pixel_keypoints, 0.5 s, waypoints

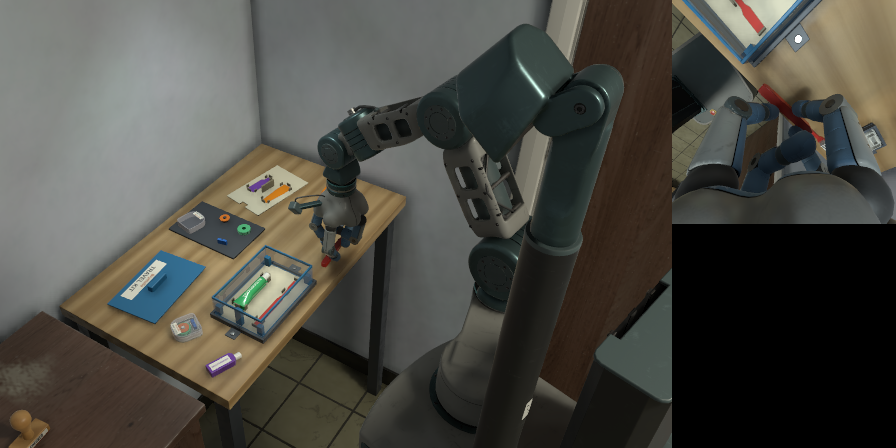R 10 51 1472, 0 76 65, 45 -58 68, 26, tips 0 -22 157, 28 0 158, 0 22 157, 24 0 99. Base. Camera 1827, 0 -76 -65

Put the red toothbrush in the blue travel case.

R495474437478539453491513453t500499500i490500496m500501500r500500500 B500500500
